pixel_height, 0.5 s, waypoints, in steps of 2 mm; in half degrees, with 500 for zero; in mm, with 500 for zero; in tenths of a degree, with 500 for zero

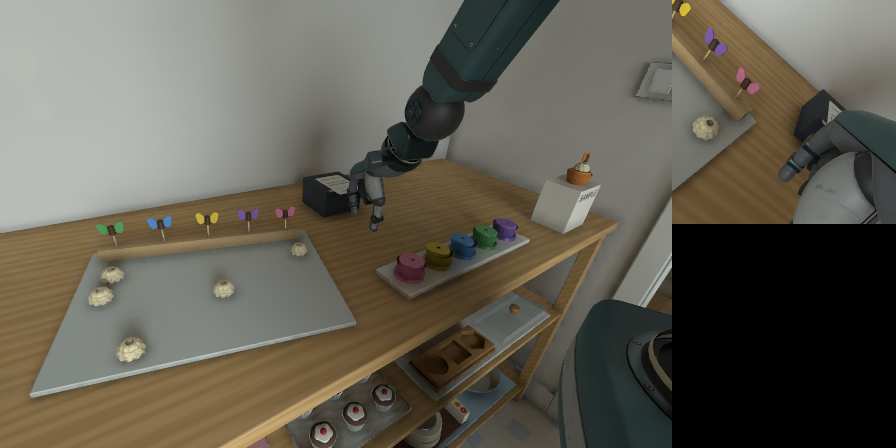R 71 275 560, 1 100 0, -47 0 88, 32, tips 15 13 125, 15 78 125, 6 43 74. Base. Camera 1213, 3 47 88, 100 -7 0

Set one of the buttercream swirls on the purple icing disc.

R306217456500484501491t500505500i500495500m500500500 B500500500
